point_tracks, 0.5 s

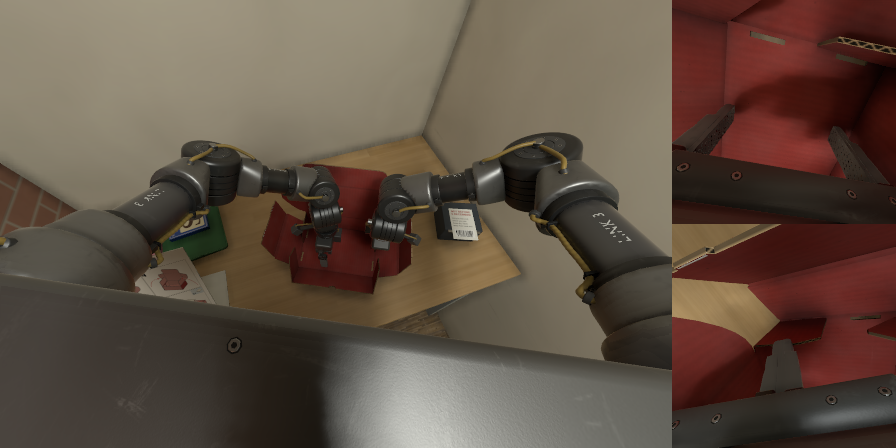R 131 25 785, 6 10 99, -13 99 -9, 0. L -28 75 829, 0 50 87, 15 -86 49, 110. Base. Head 8 60. Camera 1564, 0 -50 -87
0: (382.0, 227.7, 0.666)
1: (377.3, 227.7, 0.786)
2: (376.6, 234.1, 0.784)
10: (325.2, 228.5, 0.725)
11: (329.6, 228.8, 0.861)
12: (323.1, 264.6, 0.797)
base: (0.000, 0.000, 0.000)
head: (0.136, 1.053)

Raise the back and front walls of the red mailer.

0: (381.7, 228.1, 0.677)
1: (377.2, 228.2, 0.797)
2: (376.4, 234.5, 0.795)
10: (308.1, 218.4, 0.625)
11: (316.1, 220.5, 0.761)
12: (307.5, 260.7, 0.697)
